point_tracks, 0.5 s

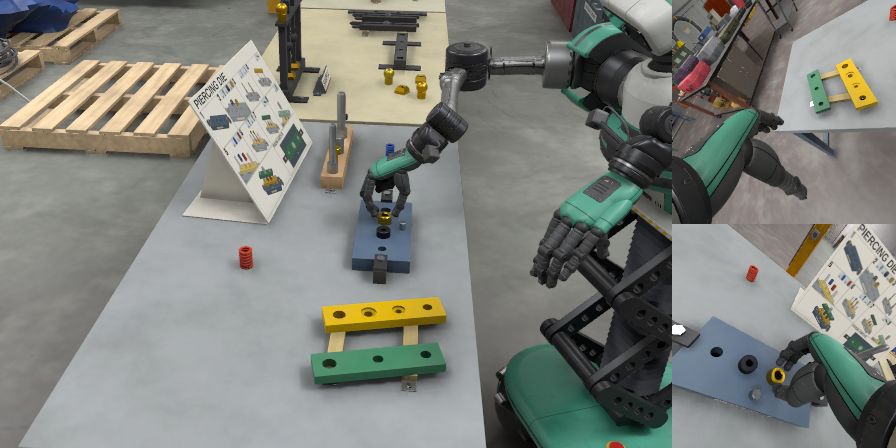R 99 -28 1476, -3 88 48, -98 -13 16, 26, tips 13 26 124, 24 67 126, 6 66 125, -10 43 56, -22 42 51. L 334 52 1030, -1 86 51, 90 -22 38, 96, tips 15 12 123, 21 -106 124, 4 -106 125, -13 -107 122, -28 -104 102. Base. Camera 782, 0 -86 -51
0: (387.8, 154.7, 1.418)
1: (394.9, 210.5, 1.472)
2: (372.7, 207.7, 1.480)
3: (0.013, 0.026, 0.124)
4: (0.024, 0.067, 0.126)
5: (0.006, 0.066, 0.125)
6: (-0.010, 0.043, 0.056)
7: (-0.022, 0.042, 0.051)
10: (586.4, 184.7, 0.969)
11: (601.9, 250.4, 1.052)
12: (538.7, 269.9, 1.008)
13: (0.015, 0.012, 0.123)
14: (0.021, -0.106, 0.124)
15: (0.004, -0.106, 0.125)
16: (-0.013, -0.107, 0.122)
17: (-0.028, -0.104, 0.102)
base: (0.000, 0.000, 0.000)

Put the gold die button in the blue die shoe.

0: (387.4, 148.7, 1.412)
1: (396.2, 205.0, 1.466)
2: (371.6, 202.1, 1.474)
3: (0.014, 0.024, 0.124)
4: (0.024, 0.070, 0.126)
5: (0.006, 0.069, 0.125)
6: (-0.010, 0.041, 0.062)
7: (-0.021, 0.039, 0.057)
10: (586.1, 184.9, 0.970)
11: (601.8, 250.7, 1.052)
12: (538.5, 270.1, 1.008)
